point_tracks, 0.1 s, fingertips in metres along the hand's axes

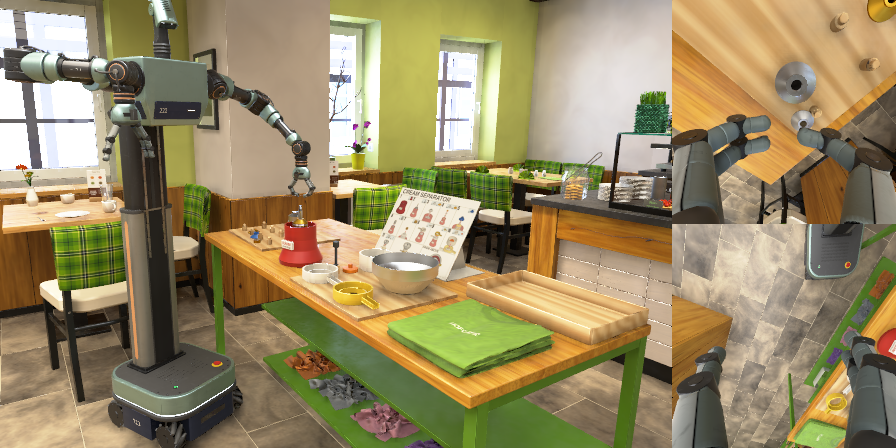R -618 -208 1534, -1 98 21, 53 -18 83, 126, tips 0 -75 146, 12 74 147, -12 74 147. L -167 -131 2492, -1 98 21, -95 -8 32, 26, tips 0 22 129, 12 -21 131, -12 -21 131. Base. Camera 562, 0 -98 -21
0: (124.7, 112.3, 1.509)
1: (105.8, 155.0, 1.474)
2: (148.3, 151.9, 1.595)
3 thumb: (0.000, -0.075, 0.146)
4 index: (0.012, 0.074, 0.147)
5 middle: (-0.012, 0.074, 0.147)
10: (300.4, 171.3, 2.466)
11: (296.3, 195.8, 2.499)
12: (304.9, 196.3, 2.485)
13 thumb: (0.000, 0.022, 0.129)
14 index: (0.012, -0.021, 0.131)
15 middle: (-0.012, -0.021, 0.131)
base: (0.000, 0.000, 0.000)

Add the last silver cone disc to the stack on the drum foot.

0: (124.6, 112.3, 1.508)
1: (105.8, 155.1, 1.473)
2: (148.3, 151.9, 1.594)
10: (298.9, 173.4, 2.498)
11: (294.7, 197.5, 2.530)
12: (303.4, 198.1, 2.516)
